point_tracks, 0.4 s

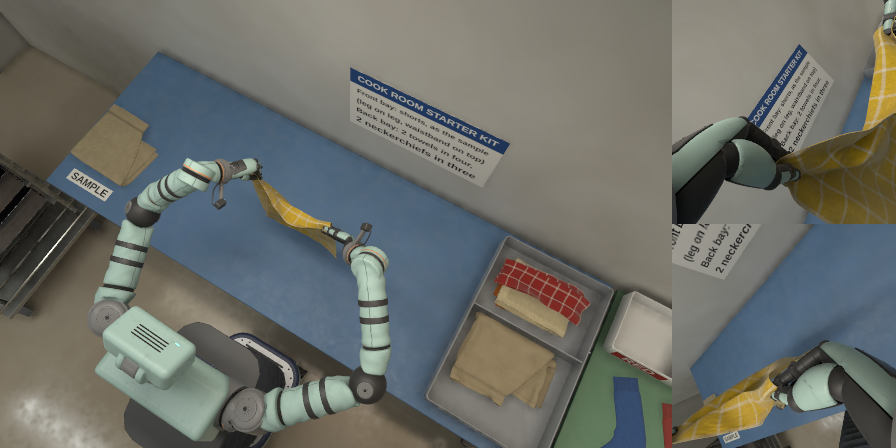R -26 13 1309, -83 -46 32, 33 7 94, 0, tips 13 41 103, 19 44 106, 3 36 104. L -217 -133 1341, 22 18 96, -82 56 9, 0, tips 13 -36 105, 19 -41 105, 4 -34 103. Base. Camera 1707, -2 -34 -94
0: (362.8, 249.1, 1.270)
1: (324.1, 227.6, 1.299)
2: (326.6, 228.0, 1.318)
3: (0.013, 0.041, 0.103)
4: (0.019, 0.044, 0.106)
5: (0.003, 0.036, 0.104)
10: (239.1, 162.3, 1.226)
11: (253.9, 177.1, 1.342)
12: (259.8, 173.0, 1.340)
13: (0.013, -0.036, 0.105)
14: (0.019, -0.041, 0.105)
15: (0.004, -0.034, 0.103)
base: (0.000, 0.000, 0.000)

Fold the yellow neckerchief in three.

0: (362.2, 249.9, 1.300)
1: (324.2, 228.0, 1.322)
2: (326.5, 228.2, 1.342)
3: (0.018, 0.070, 0.084)
4: (0.014, 0.017, 0.091)
5: (0.005, 0.028, 0.098)
10: (242.8, 164.6, 1.197)
11: (254.9, 174.1, 1.316)
12: (261.4, 171.2, 1.314)
13: (0.018, -0.071, 0.083)
14: (0.014, -0.017, 0.090)
15: (0.005, -0.026, 0.097)
